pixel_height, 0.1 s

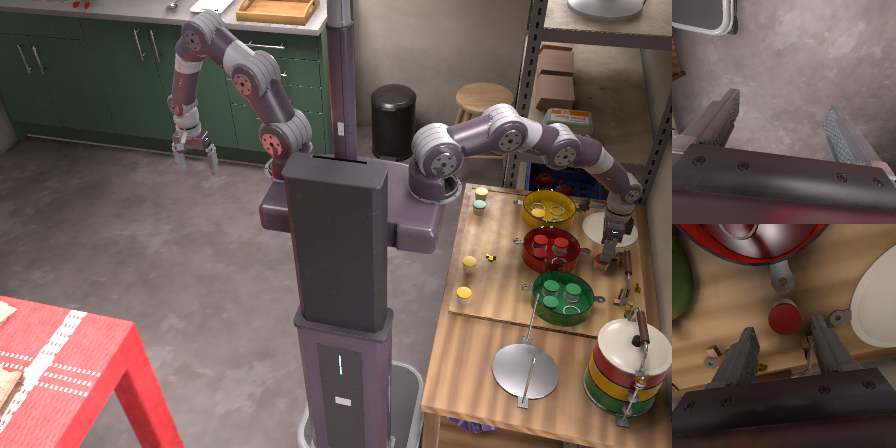R 704 1312 1317, 1 100 0, 34 0 94, 60. L -468 1129 1538, 0 100 0, -96 0 27, 94. Base. Camera 1396, -3 67 75, 100 5 0

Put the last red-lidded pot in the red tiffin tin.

R605249081500500500500 L197167267 B500500500
